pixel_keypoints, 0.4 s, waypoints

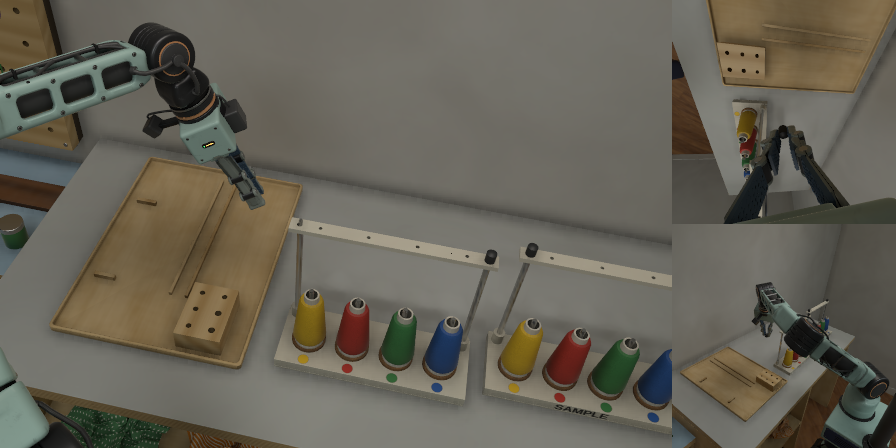R -132 -51 1112, 33 61 72, -15 -72 68, 15. Base. Camera 1028, 6 -69 -72

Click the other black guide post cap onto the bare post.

R416368440451454453447440444 B500500500
